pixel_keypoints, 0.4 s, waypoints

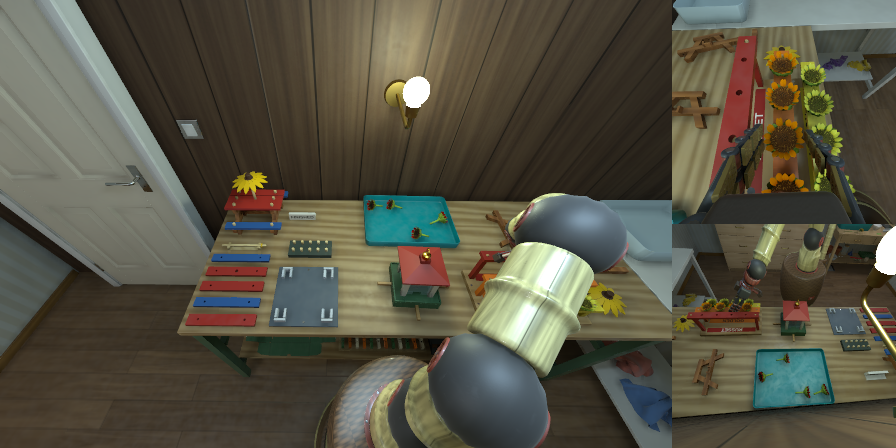R 674 172 864, 57 56 60, -1 74 -68, 65. Base. Camera 927, 0 -67 -74

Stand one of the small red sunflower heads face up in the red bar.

R695527437689537452706573440 B500500500
